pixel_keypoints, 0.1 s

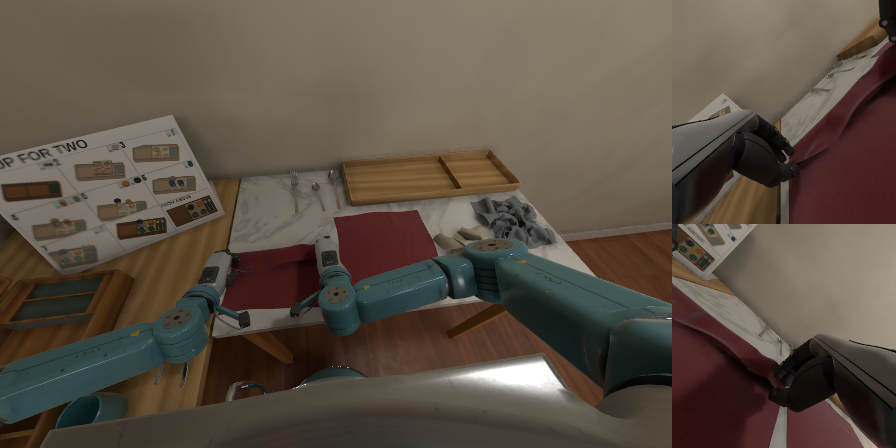R -31 87 604, -5 20 98, -12 -97 19, 14, tips 15 32 124, 21 62 125, 4 62 125. L -263 117 585, -6 20 98, 12 97 -20, 12, tips 15 -33 124, 21 -60 126, 4 -61 125. Base. Camera 1402, 0 -61 -79

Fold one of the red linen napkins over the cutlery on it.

R488543497488560495487536499t500497500i500503500m500503500 L377566497399579495399555499t500504500i500496500m500496500 B500500500
